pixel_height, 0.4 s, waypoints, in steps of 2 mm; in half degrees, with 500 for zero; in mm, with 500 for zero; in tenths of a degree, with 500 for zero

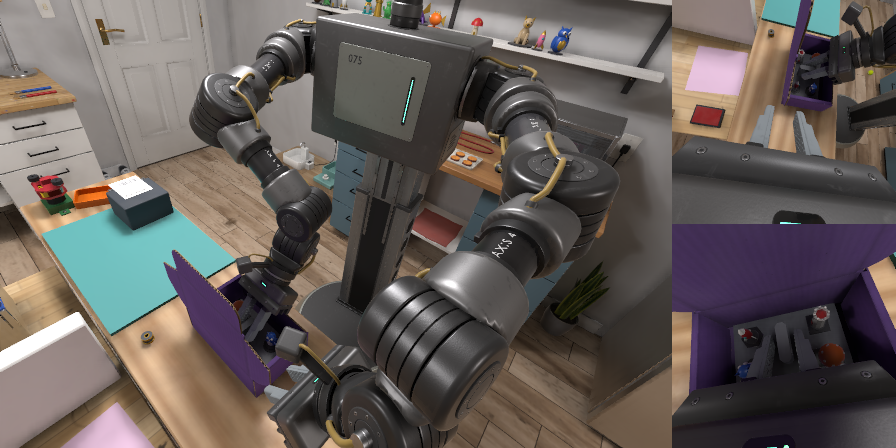R -129 588 366, -44 74 -50, -76 0 65, 28. L -27 441 197, -51 74 44, 67 2 75, 28. Base. Camera 1510, 6 63 77, 100 -9 0

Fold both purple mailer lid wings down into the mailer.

R243297501500491500500 L284383535 B500500500
